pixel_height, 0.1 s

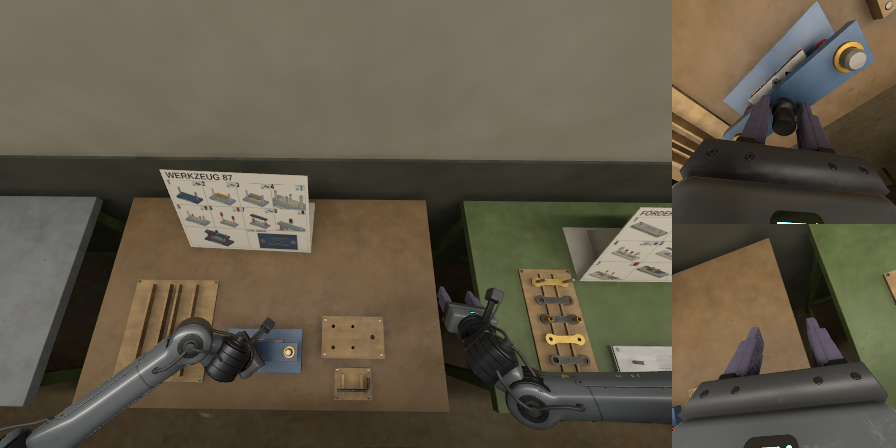R 301 727 87, 10 78 62, 99 0 -16, 58. L -218 832 -47, 0 100 0, 60 0 -80, 37. Base. Head 0 69. Camera 952, 0 93 36, 100 0 0

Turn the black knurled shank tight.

R455295225 L254351120500444500500 B500500500
